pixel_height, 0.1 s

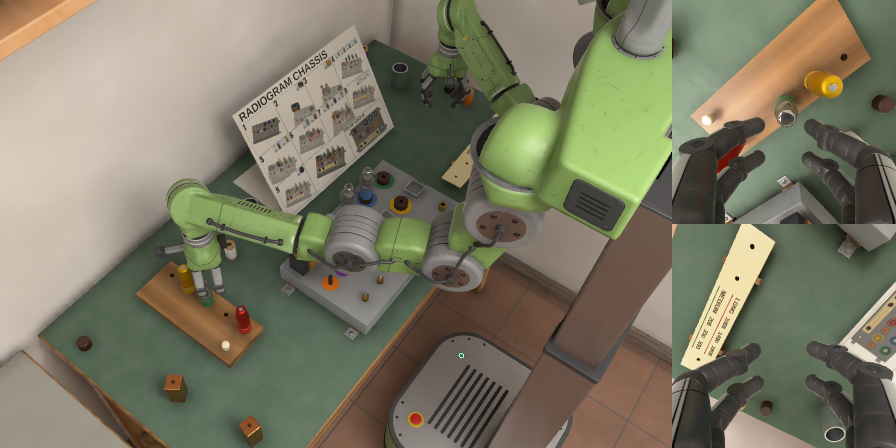R 275 1192 1256, 0 100 0, -100 0 5, 42, tips 18 -29 146, 18 29 147, -18 29 146, -18 -29 147. L -255 1221 748, 0 100 0, -22 0 98, 37, tips 18 26 147, 18 -26 147, -18 -27 147, -18 26 146. Base. Camera 1341, 1 81 59, 100 -1 0

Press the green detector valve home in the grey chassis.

R441097149500500500499t500500500i500501500m500500500r500501500 L209276120500500500501t500501500i500500500m500500500r500500501 B500500500
